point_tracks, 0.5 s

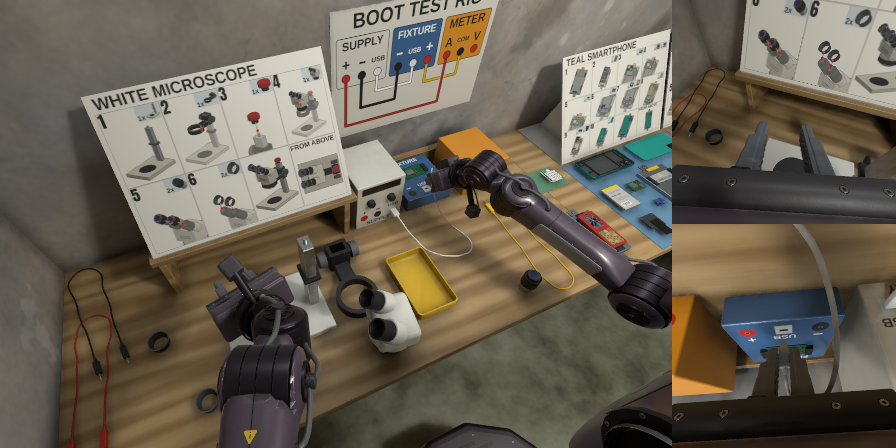R 252 -115 970, -26 -2 96, -92 31 -24, 11. L -173 95 623, -52 -21 83, 80 -47 38, 34. Base. Camera 762, -1 -64 -77
0: (458.8, 174.0, 0.854)
1: (436.9, 177.2, 0.974)
2: (426.8, 180.5, 0.966)
10: (256.1, 308.5, 0.523)
11: (245.9, 271.5, 0.633)
12: (216.6, 288.8, 0.612)
base: (0.000, 0.000, 0.000)

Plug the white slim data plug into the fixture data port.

0: (457.6, 177.2, 0.862)
1: (434.1, 180.6, 0.980)
2: (427.6, 182.8, 0.975)
10: (256.2, 308.5, 0.523)
11: (245.9, 271.5, 0.633)
12: (216.6, 288.8, 0.612)
